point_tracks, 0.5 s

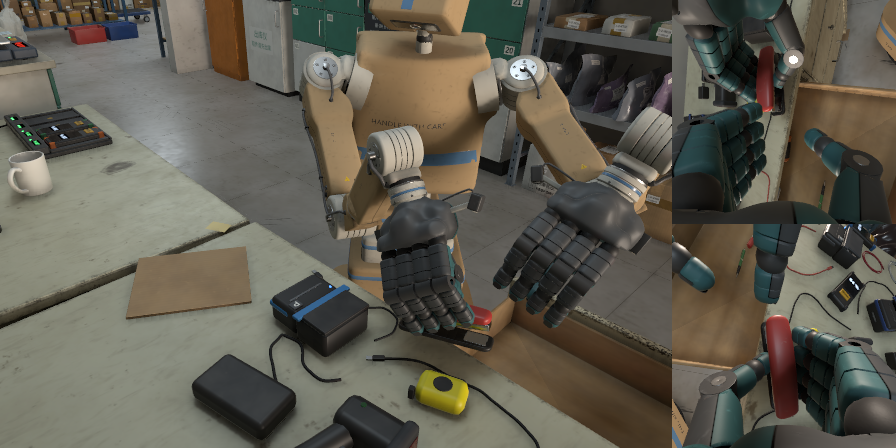R 168 136 783, 28 95 -11, -58 8 -81, 22, tips 0 -27 180, 43 21 183, 14 21 183, -14 21 183, -43 21 183. L 301 101 756, -53 81 23, 48 7 87, 58, tips 0 44 180, 43 -40 183, 14 -40 183, -14 -40 183, -43 -40 183. Camera 723, 0 -86 -51
0: (420.1, 236.2, 0.796)
1: (448.3, 307.2, 0.800)
2: (437.2, 313.0, 0.766)
3: (0.000, -0.027, 0.180)
4: (0.043, 0.021, 0.183)
5: (0.014, 0.021, 0.183)
6: (-0.014, 0.021, 0.183)
7: (-0.043, 0.021, 0.183)
10: (586.7, 225.0, 0.729)
11: (538.2, 288.7, 0.791)
12: (531.2, 291.1, 0.722)
13: (0.000, 0.044, 0.180)
14: (0.043, -0.040, 0.183)
15: (0.014, -0.040, 0.183)
16: (-0.014, -0.040, 0.183)
17: (-0.043, -0.040, 0.183)

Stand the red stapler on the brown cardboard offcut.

0: (406.8, 221.8, 0.781)
1: (434.4, 294.7, 0.780)
2: (427.1, 298.4, 0.758)
3: (0.000, -0.005, 0.171)
4: (0.043, 0.011, 0.180)
5: (0.014, 0.011, 0.180)
6: (-0.014, 0.012, 0.180)
7: (-0.043, 0.011, 0.180)
10: (586.8, 225.4, 0.729)
11: (538.4, 289.1, 0.790)
12: (531.3, 291.6, 0.722)
13: (0.000, 0.043, 0.180)
15: (0.014, -0.041, 0.183)
